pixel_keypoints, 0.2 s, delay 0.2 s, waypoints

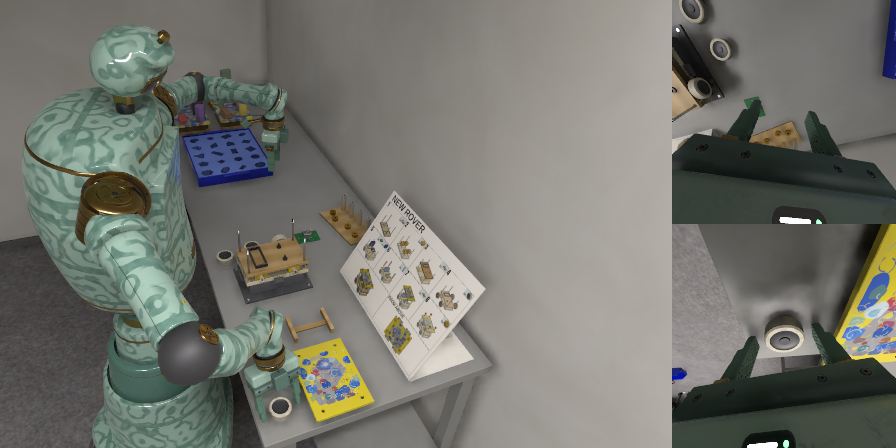R -125 408 1102, 12 92 36, 82 -30 48, 74. L -196 -196 1562, -5 81 59, 12 -58 81, 62. Base. Camera 1008, 6 -80 -59

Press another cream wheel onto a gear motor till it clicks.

R433706501425787500461756501 L437354500 B500500500
